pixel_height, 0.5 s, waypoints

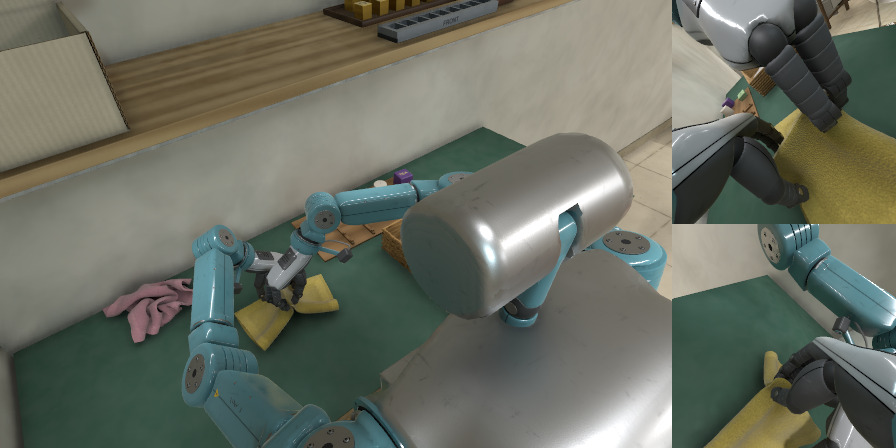R -140 717 560, 0 100 0, -87 0 -50, 5, tips 16 39 123, 21 60 125, 4 60 125. L -181 765 634, 0 100 0, -86 0 -51, 61, tips 15 -9 125, 21 -85 125, 4 -85 126. Base. Camera 794, -4 66 75, 100 6 0

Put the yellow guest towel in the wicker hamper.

R290300077500500500495t501514495i499487495m500495498 L278288029500500500481t500491500i500508500m500505500 B500500500
